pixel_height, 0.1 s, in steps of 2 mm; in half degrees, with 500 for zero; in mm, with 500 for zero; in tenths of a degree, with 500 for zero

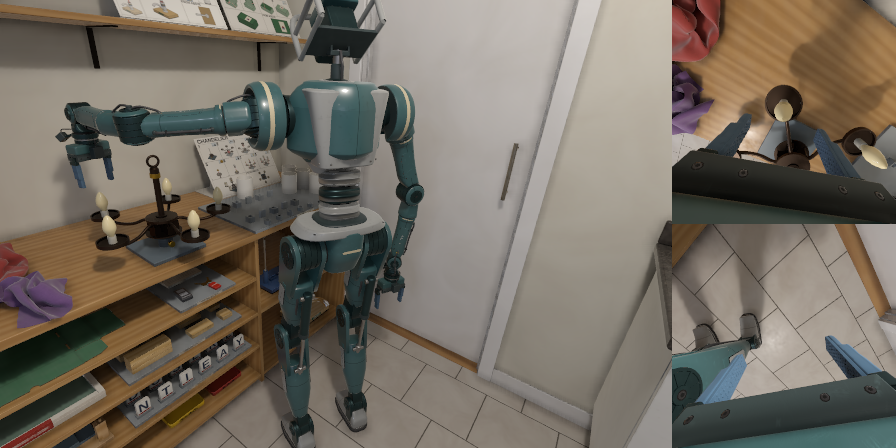R 270 939 1306, 0 100 0, 88 0 47, 110. L -757 382 1133, 1 100 1, 38 -1 93, 87. Base. Camera 1421, 2 41 91, 100 -5 0

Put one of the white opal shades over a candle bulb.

R387301241 L096179520500500500500 B501499496
